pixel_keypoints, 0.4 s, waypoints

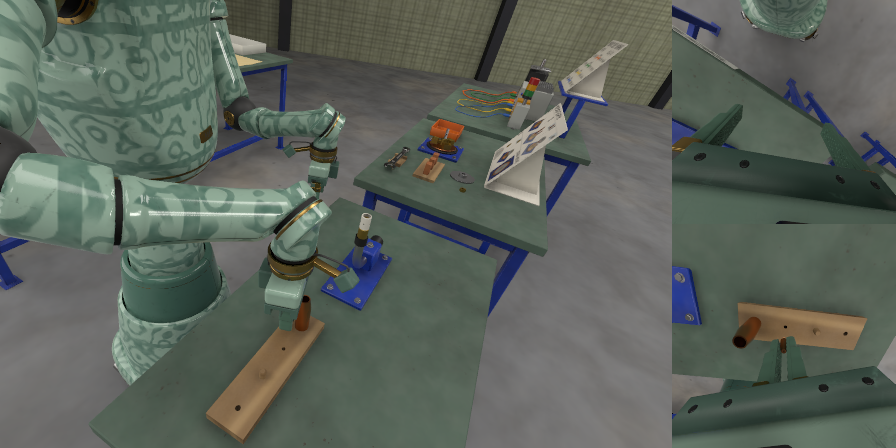R -80 156 553, -14 80 58, -14 57 -81, 9. L -52 -69 912, -14 80 58, 11 -57 81, 110. Base. Camera 1376, 14 -80 -58

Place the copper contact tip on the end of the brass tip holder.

R483451434472541439476557447 L485401500 B500500500
